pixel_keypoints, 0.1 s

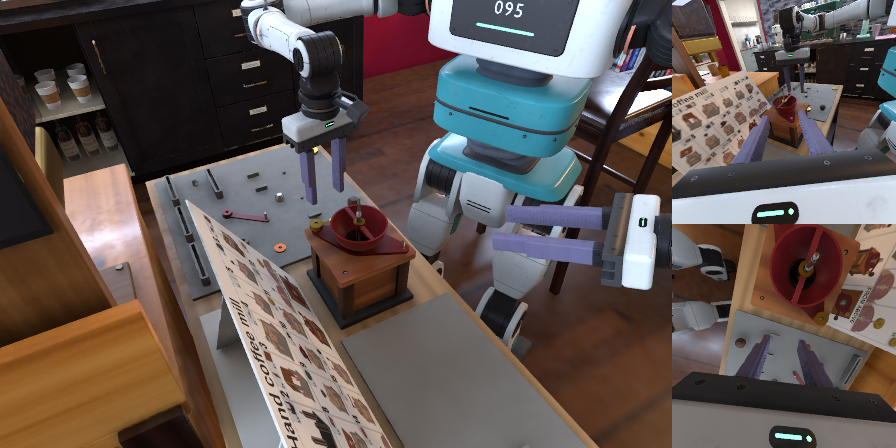R -21 -64 850, 3 75 66, -80 41 -43, 51. L 238 5 613, -81 -9 58, 51 -58 64, 54. Base. Camera 1455, -3 -75 -66

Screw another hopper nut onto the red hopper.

R486369511503437515475464504 L771517500 B500500500
